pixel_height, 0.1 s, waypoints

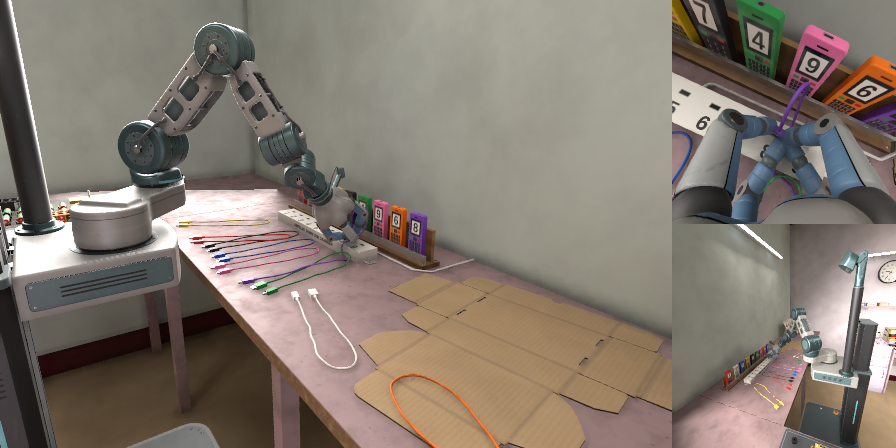R 46 365 1086, 47 74 48, 35 34 -87, 15, tips 0 -25 156, 9 0 149, 0 10 152, -7 0 150. Base. Camera 416, 0 30 95, 100 -1 0

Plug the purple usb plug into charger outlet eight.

R352234049499502501485t500537475i468500472m500463464r533500468 B500500500
